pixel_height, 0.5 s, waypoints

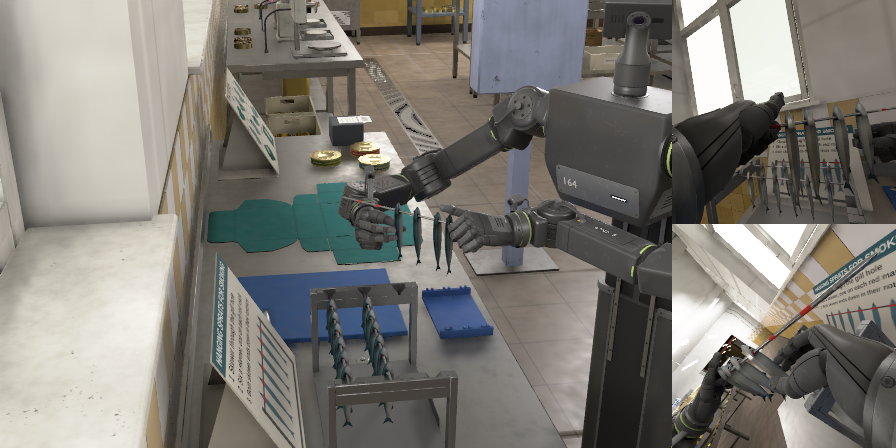R 98 621 1440, 75 -4 -66, -66 4 -75, 14, tips 12 25 104, 20 52 105, 5 51 105, -8 36 47, -18 35 43. L 175 604 1346, -83 54 13, 51 67 54, 0, tips 46 -84 66, 19 -39 47, 4 -37 45, -11 -35 39, -24 -36 41. Base. Camera 890, -1 39 92, 100 2 0

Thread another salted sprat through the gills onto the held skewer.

R394231267500500500513t500493500i500509500m500509500r500499501l500500501 L442241286500500500500t500500500i500498500m500499499r500498500l500500500 B500500500
